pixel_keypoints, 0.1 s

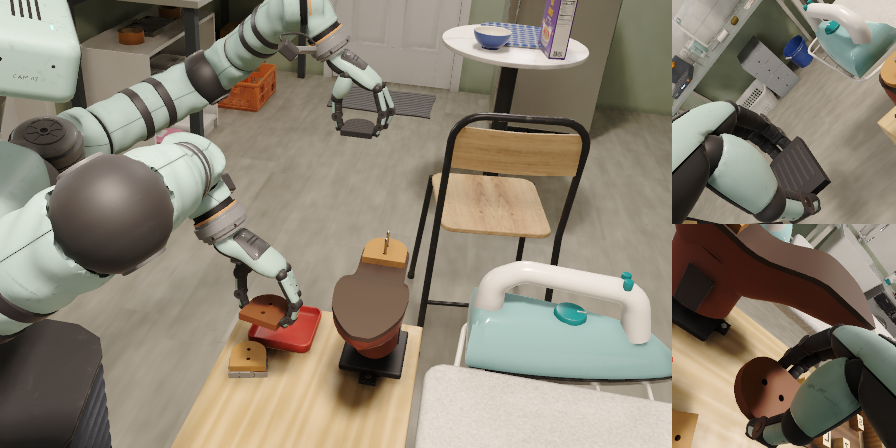R -90 107 875, -5 86 50, 91 25 -33, 49, tips 13 10 105, 18 71 105, 3 72 105. L 35 -148 1045, -5 86 50, -98 -14 15, 43, tips 12 -11 104, 17 -66 106, 3 -66 105. Base. Camera 673, 5 -86 -50

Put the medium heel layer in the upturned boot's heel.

R439442499418559495457576503t501515498i500489499m500494499 L527236500507350499537356502t501481497i500510499m500507498 B500500500
